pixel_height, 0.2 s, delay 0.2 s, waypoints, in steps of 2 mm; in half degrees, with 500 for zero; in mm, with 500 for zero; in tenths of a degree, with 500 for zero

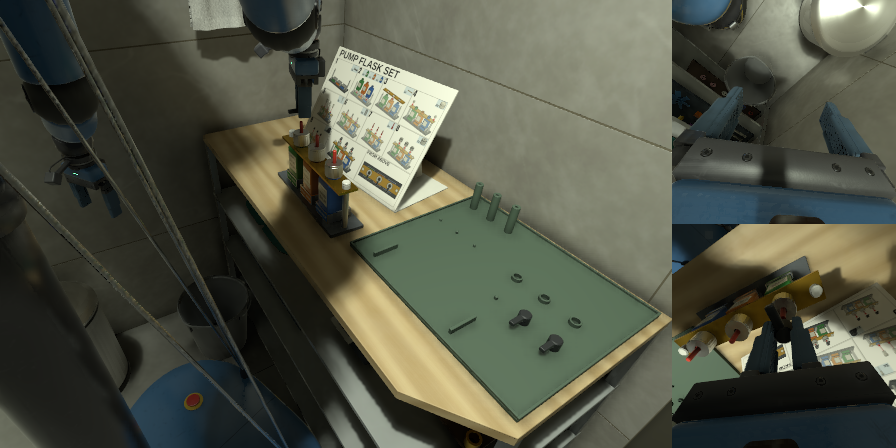R -66 371 909, -2 100 0, -25 0 97, 21. L -579 608 842, 0 100 0, -92 0 40, 94. Base. Camera 1290, 2 61 79, 100 -2 0

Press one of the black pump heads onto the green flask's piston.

R301112456500500500490 L099205341500501500500 B500500500
